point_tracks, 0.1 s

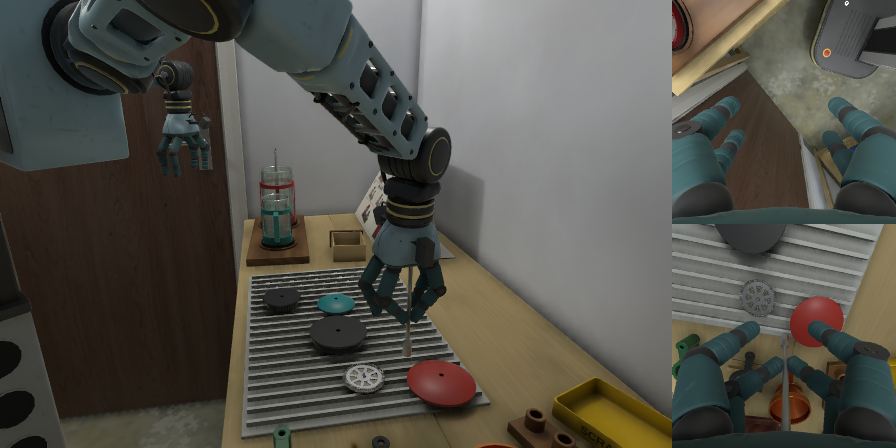R 92 119 591, -1 93 37, 94 -12 33, 43, tips 19 -29 131, 19 30 131, -19 9 127, -19 -7 126. L -383 -146 1085, 0 95 32, -44 29 -85, 80, tips 19 48 131, 19 -48 131, -19 -48 131, -19 48 131. Base. Camera 1201, -1 -95 -32
0: (407.2, 228.6, 0.546)
1: (380.4, 312.7, 0.580)
2: (420.6, 304.2, 0.601)
3: (0.019, -0.029, 0.131)
4: (0.019, 0.030, 0.131)
5: (-0.019, 0.009, 0.127)
6: (-0.019, -0.007, 0.126)
10: (179.1, 117.6, 1.046)
11: (169.8, 169.5, 1.042)
12: (198.7, 162.6, 1.127)
13: (0.019, 0.048, 0.131)
14: (0.019, -0.048, 0.131)
15: (-0.019, -0.048, 0.131)
16: (-0.019, 0.048, 0.131)
base: (0.000, 0.000, 0.000)

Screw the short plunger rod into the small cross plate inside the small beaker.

0: (370.4, 236.6, 0.575)
1: (347.2, 318.5, 0.603)
2: (381.0, 305.6, 0.637)
4: (0.019, 0.029, 0.131)
5: (-0.019, -0.004, 0.120)
6: (-0.019, 0.005, 0.119)
10: (179.0, 117.7, 1.047)
11: (169.7, 169.5, 1.042)
12: (198.8, 162.6, 1.128)
